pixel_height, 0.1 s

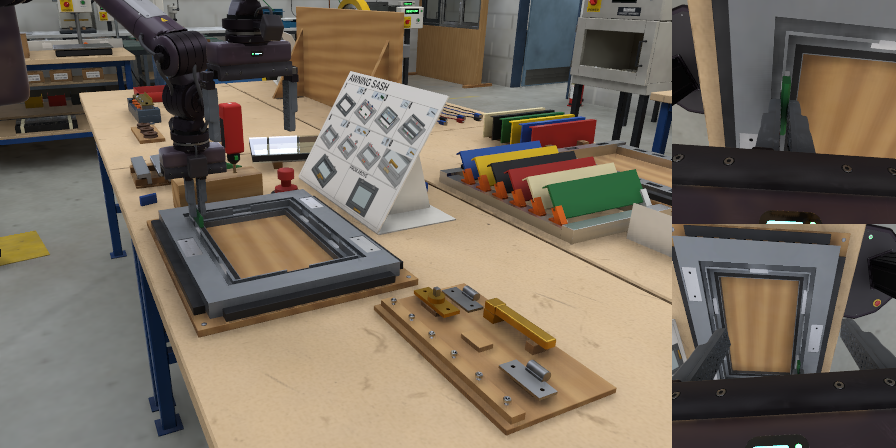R -121 185 840, 0 100 0, -83 0 -55, 110. L -262 380 1019, -2 100 3, 90 0 43, 6. Base. Camera 452, 0 37 93, 100 0 0

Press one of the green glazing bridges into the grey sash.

R253127267 L197211067505500502494 B500500500
